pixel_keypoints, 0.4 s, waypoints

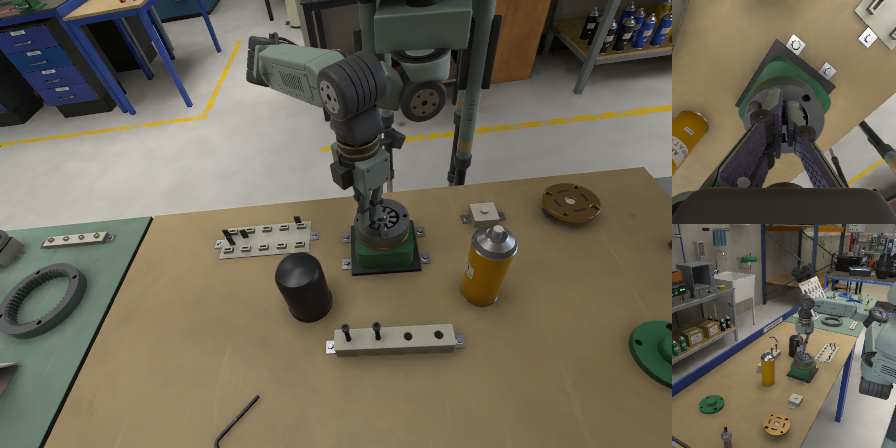R 56 -19 624, 15 64 75, -57 -56 60, 3. Base. Camera 600, -15 -65 -75

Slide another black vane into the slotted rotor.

R523415517532492517527485511 B500500500
